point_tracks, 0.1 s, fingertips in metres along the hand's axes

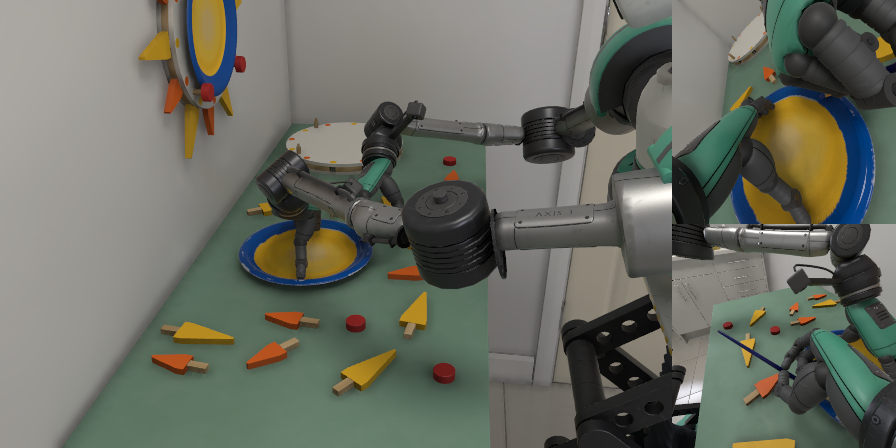R 93 19 1133, 42 90 -13, -76 26 -60, 0, tips 18 38 106, 19 54 108, 7 45 62, -10 43 56, -22 42 51. L -48 55 1203, 3 88 47, -9 47 -88, 96, tips 15 36 106, 21 -130 107, 4 -131 108, -13 -131 105, -31 -125 83. Base. Camera 603, -3 -89 -46
0: (361.3, 169.1, 1.148)
1: (396.8, 233.3, 1.139)
2: (388.1, 236.7, 1.127)
3 thumb: (0.018, 0.038, 0.106)
4 index: (0.019, 0.054, 0.108)
5 middle: (0.007, 0.045, 0.062)
6 ring: (-0.010, 0.043, 0.056)
7 little: (-0.022, 0.042, 0.051)
10: (303.7, 191.8, 1.147)
11: (302.5, 272.7, 1.152)
12: (311.2, 238.5, 1.254)
13 thumb: (0.015, 0.036, 0.106)
14 index: (0.021, -0.130, 0.107)
15 middle: (0.004, -0.131, 0.108)
16 ring: (-0.013, -0.131, 0.105)
17 little: (-0.031, -0.125, 0.083)
base: (0.000, 0.000, 0.000)

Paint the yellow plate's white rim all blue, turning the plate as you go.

0: (356.7, 170.9, 1.158)
1: (393.5, 233.8, 1.151)
2: (385.3, 237.3, 1.138)
3 thumb: (0.020, 0.058, 0.095)
4 index: (0.026, 0.030, 0.080)
10: (303.3, 194.4, 1.149)
11: (302.3, 275.2, 1.153)
12: (310.8, 241.0, 1.256)
13 thumb: (0.015, 0.034, 0.107)
14 index: (0.021, -0.129, 0.107)
15 middle: (0.003, -0.130, 0.109)
